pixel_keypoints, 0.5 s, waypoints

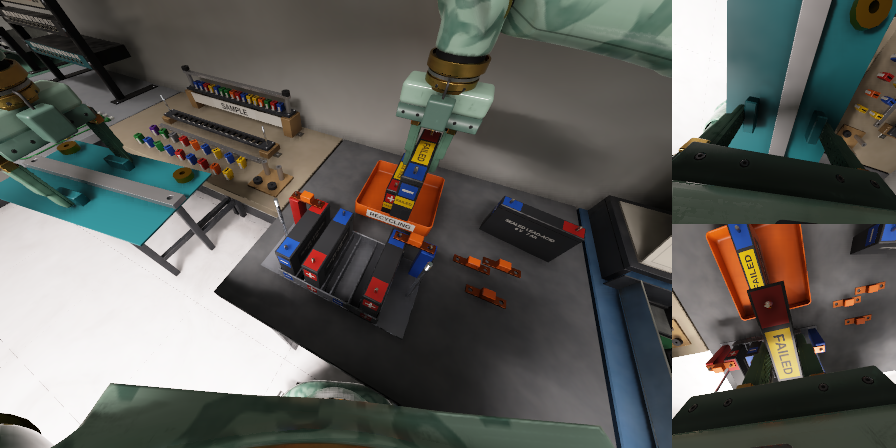R 147 -111 387, -1 61 79, 90 36 -26, 34. L -396 -79 366, 0 60 80, 31 -76 57, 99. Base. Head 4 53. Camera 453, 0 -60 -80

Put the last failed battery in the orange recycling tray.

R645261651607367605617371630 L171311492287396488224461503 B500500500
